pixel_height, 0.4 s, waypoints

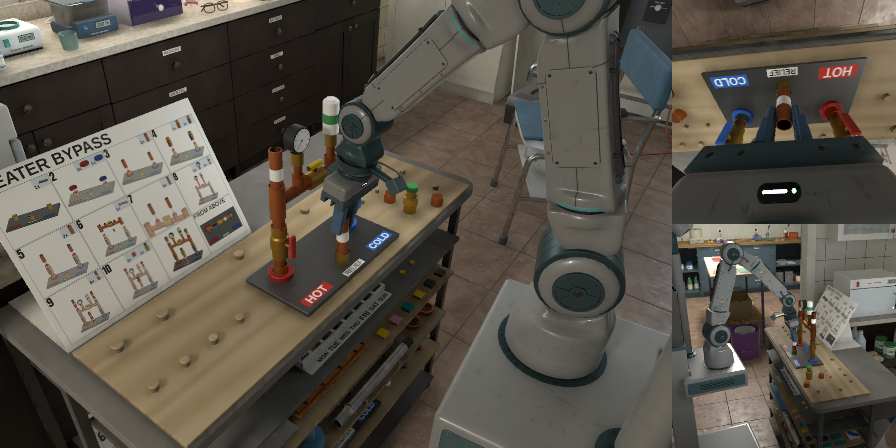R 24 586 832, -14 98 11, -60 0 -80, 22. Base. Camera 696, 1 58 82, 100 -2 0

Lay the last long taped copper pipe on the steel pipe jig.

R341230095500500500479 B500500500
